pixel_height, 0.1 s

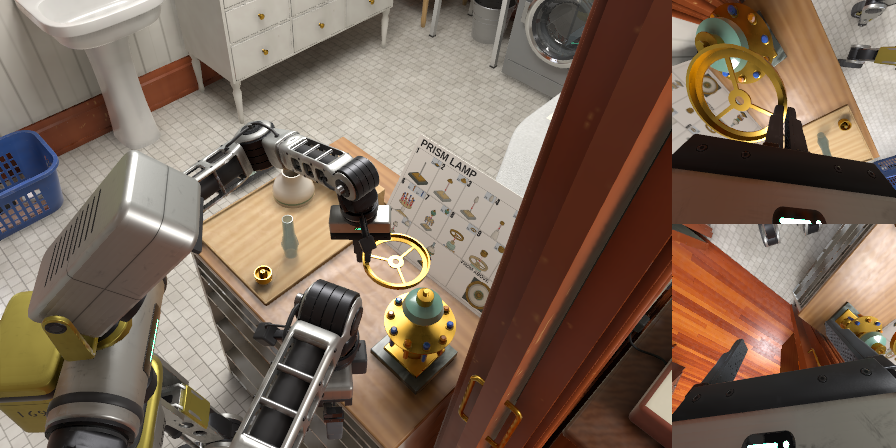R -8 752 344, 0 100 0, -5 0 100, 110. L 51 863 675, 9 100 -1, -99 9 9, 5. Base. Camera 1151, 0 75 66, 100 0 0

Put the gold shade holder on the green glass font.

R331389399 L385271284500500497496 B500500500
